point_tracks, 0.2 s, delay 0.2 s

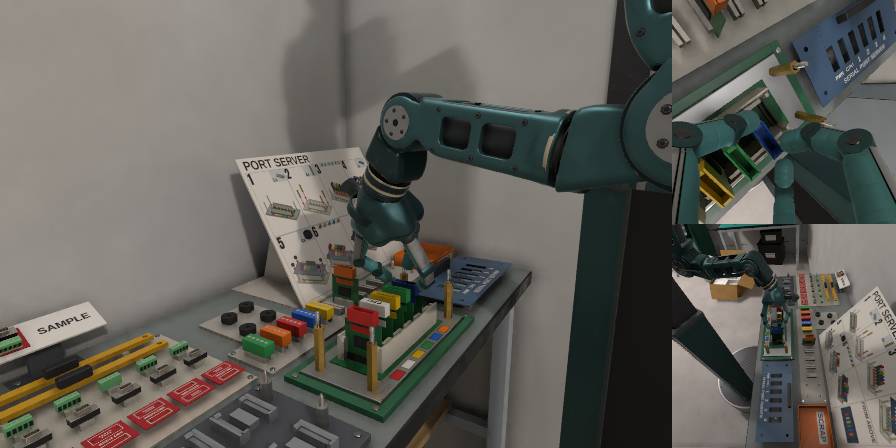R 108 68 655, 35 72 60, 94 -27 -22, 32, tips 0 -33 152, 4 3 142, -30 17 152. Base. Camera 320, -3 -98 -22
0: (383.6, 209.1, 0.583)
1: (389.6, 272.0, 0.661)
2: (423.2, 263.3, 0.649)
3: (0.000, -0.033, 0.152)
4: (0.004, 0.003, 0.142)
5: (-0.030, 0.017, 0.152)
base: (0.000, 0.000, 0.000)

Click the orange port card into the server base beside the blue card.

0: (365.1, 186.8, 0.608)
1: (364.6, 252.3, 0.687)
2: (411.3, 240.4, 0.671)
3: (0.000, -0.036, 0.152)
4: (0.030, 0.017, 0.152)
5: (-0.032, 0.019, 0.152)
